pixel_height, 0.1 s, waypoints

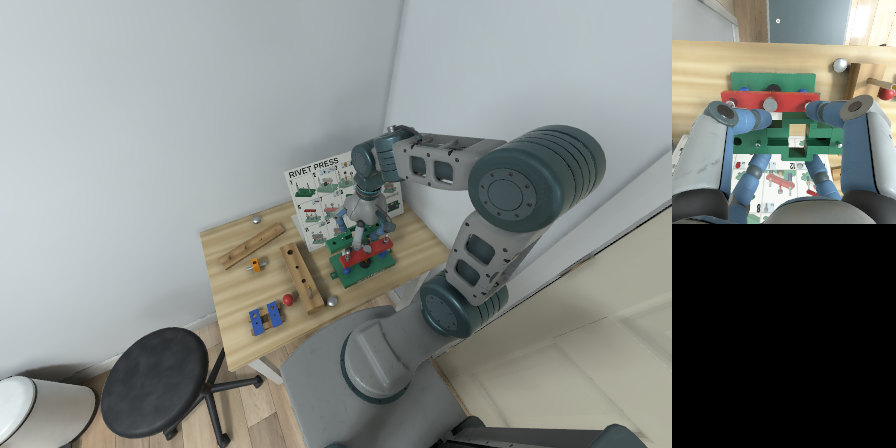R 73 585 429, -1 100 0, -96 -1 29, 66, tips 0 -33 157, 47 0 157, 0 52 157, -36 0 157. Base. Head -28 52. Camera 794, 0 79 62, 100 0 0

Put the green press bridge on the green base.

R369231203500498499485t500520491i468500489m498466490r532500485 B500500500 E501500
